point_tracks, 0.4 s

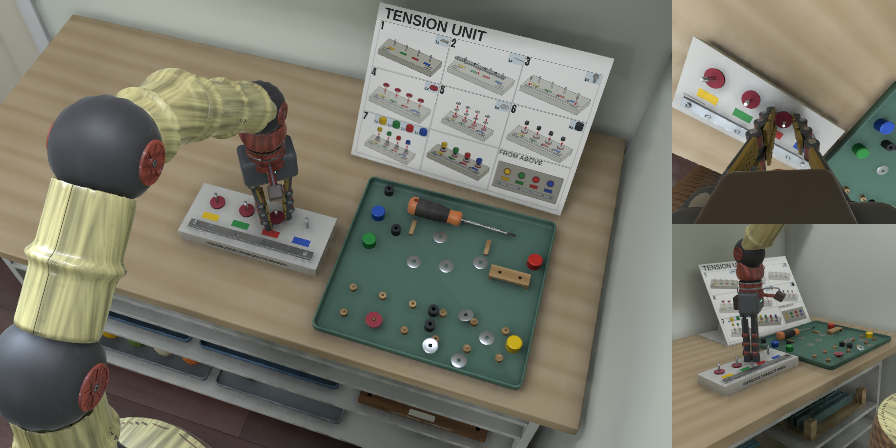R -109 -20 1354, 3 56 83, 96 -24 13, 26. Camera 1153, -3 -56 -83
0: (268.6, 171.1, 1.254)
1: (263.0, 214.8, 1.351)
2: (287.6, 208.9, 1.357)

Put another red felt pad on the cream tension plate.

0: (268.6, 172.0, 1.256)
1: (258.9, 216.7, 1.351)
2: (291.6, 208.8, 1.359)
